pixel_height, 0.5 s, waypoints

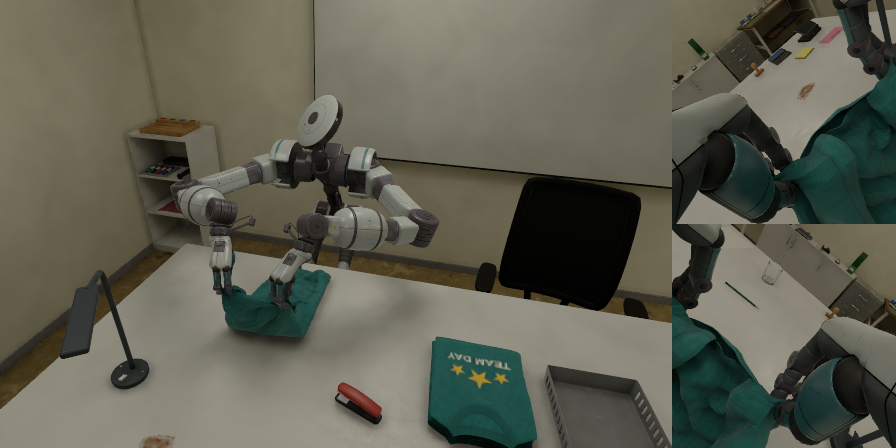R -343 826 1048, 0 100 -8, 2 -8 -100, 0, tips 21 55 150, 32 68 154, 6 66 152. L -151 834 1000, -3 100 -8, 52 8 85, 1, tips 23 -49 152, 31 -71 155, 5 -70 154. Base. Camera 1051, 1 49 87, 100 -1 0

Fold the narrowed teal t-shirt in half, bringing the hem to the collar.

R235269253503499500500t504524488i497481491m500494497 L291282242504501499499t503470487i498524490m502510495 B500500500
